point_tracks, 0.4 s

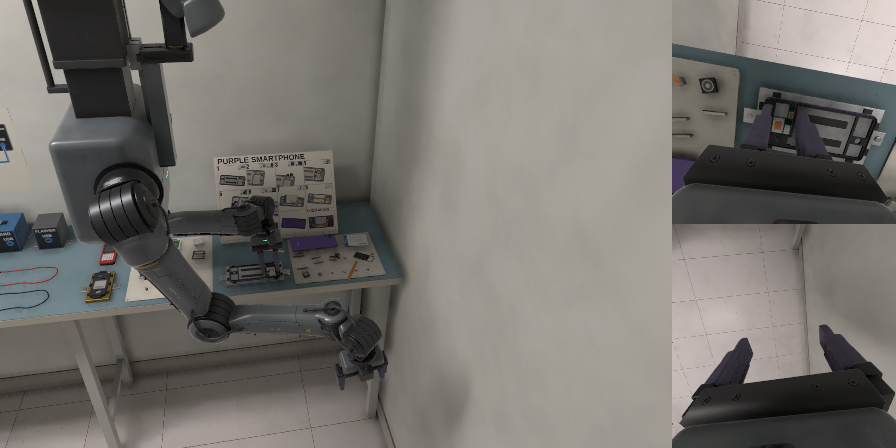R 62 383 1304, 3 65 76, 96 -23 16, 94. L -212 141 1682, 8 92 37, -98 14 -13, 35. Base. Camera 1106, 3 -82 -56
0: (360.5, 354.1, 1.213)
1: (338.1, 382.7, 1.295)
2: (381.6, 370.2, 1.313)
10: (264.2, 232.5, 1.637)
11: (260.7, 268.0, 1.679)
12: (277.8, 265.3, 1.686)
base: (0.000, 0.000, 0.000)

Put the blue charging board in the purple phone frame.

10: (267.8, 225.5, 1.629)
11: (263.9, 260.9, 1.674)
12: (282.0, 258.9, 1.676)
